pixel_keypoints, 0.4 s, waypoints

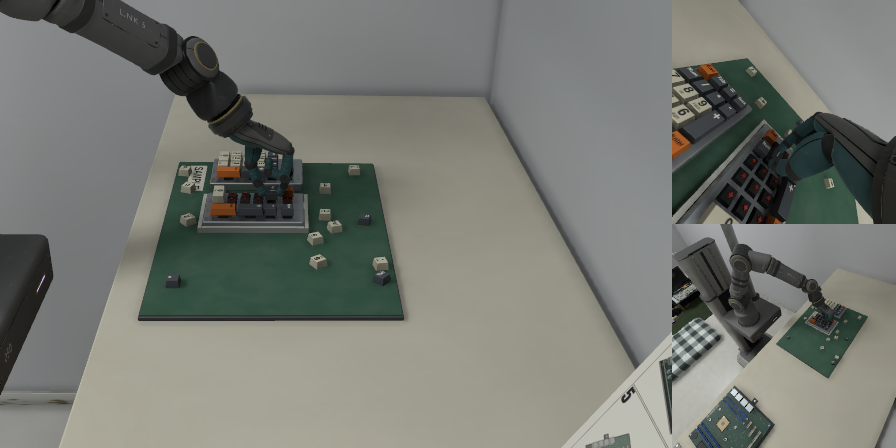R -94 -50 1252, -3 88 48, 100 0 6, 3, tips 13 29 104, 13 52 105, 6 38 53. Base. Camera 607, 3 -88 -48

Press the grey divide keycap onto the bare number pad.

R432344505427458505440459505t502510497i502490497m500500500 B500500500
